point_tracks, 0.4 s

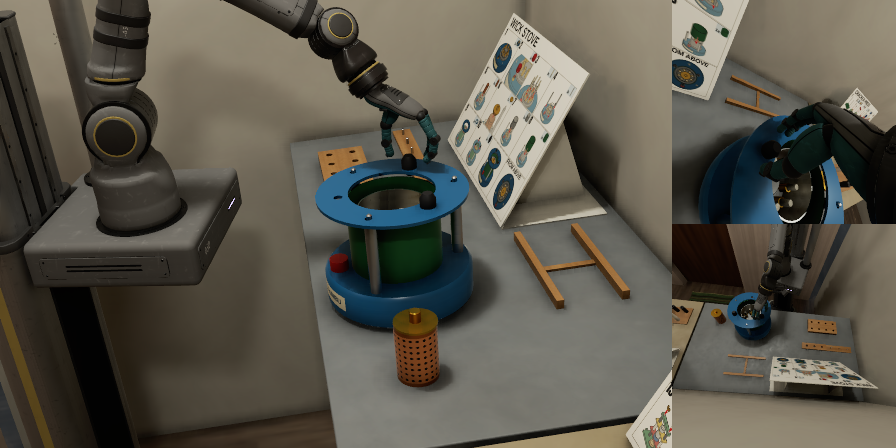R 114 -112 1332, 10 88 46, 88 14 -45, 50, tips 13 7 104, 20 66 105, 5 72 105. Base. Camera 734, -10 -88 -46
0: (403.0, 77.4, 1.276)
1: (387.7, 149.1, 1.347)
2: (428.9, 153.6, 1.316)
3: (0.013, 0.007, 0.104)
4: (0.020, 0.066, 0.105)
5: (0.005, 0.072, 0.105)
base: (0.000, 0.000, 0.000)

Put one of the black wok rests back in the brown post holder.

0: (402.9, 84.9, 1.283)
1: (391.7, 156.6, 1.351)
2: (425.5, 160.1, 1.325)
3: (0.013, 0.014, 0.104)
4: (0.020, 0.060, 0.105)
5: (0.005, 0.065, 0.105)
